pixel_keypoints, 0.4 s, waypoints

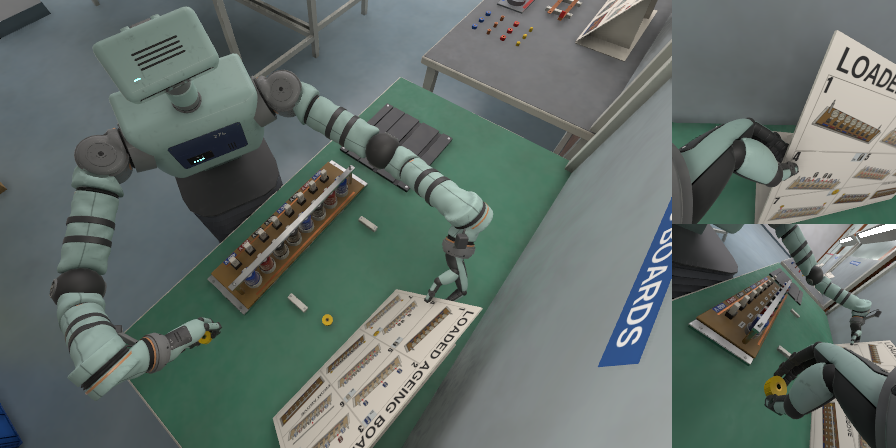R -281 242 677, 3 46 89, 80 -55 26, 21, tips 12 22 104, 20 56 106, 5 55 105. L 205 166 684, -74 65 17, -67 -72 -17, 0, tips 13 -33 104, 19 -44 104, 6 -44 105. Base. Camera 832, -3 -46 -89

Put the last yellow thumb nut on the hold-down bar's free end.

R342652500363672503374661497t501514496i499491498m500495498 L640564497591610497597620497t502484493i499506497m499508496 B500500500
